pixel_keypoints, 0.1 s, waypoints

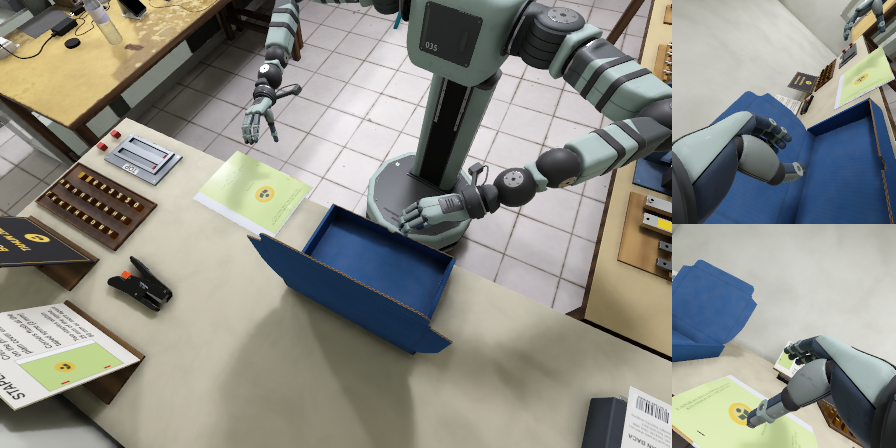R -192 -230 914, 15 97 19, -41 24 -88, 81, tips 13 -11 103, 17 89 104, 3 89 105, -10 90 102. L 159 2 703, -41 50 77, 90 9 42, 31, tips 13 -17 104, 18 -61 105, 3 -61 105, -10 -62 102. Base. Camera 1606, -6 -48 -87

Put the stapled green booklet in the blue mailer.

R420310526437378515416374514t500500500i500501499m500499500r500500500 L612452501585502503563498500t500500499i500500500m500499500r500500500 B500500500
